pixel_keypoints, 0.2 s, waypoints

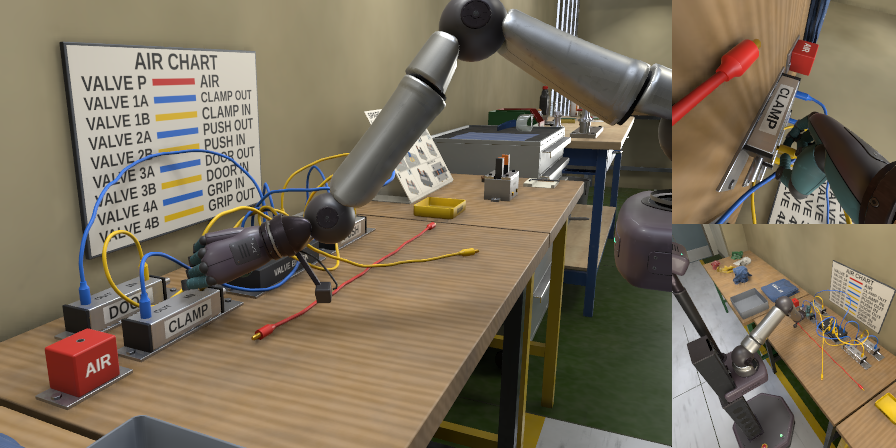R -218 90 939, -68 31 66, -64 18 -75, 0, tips 16 37 104, 18 59 108, 6 45 63, -11 43 56, -22 42 51. Base. Camera 366, -2 -97 -24

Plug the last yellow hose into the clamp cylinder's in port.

R408570510370598507361602511t505523484i507473480m500499499r501500500l501499501 B500500500
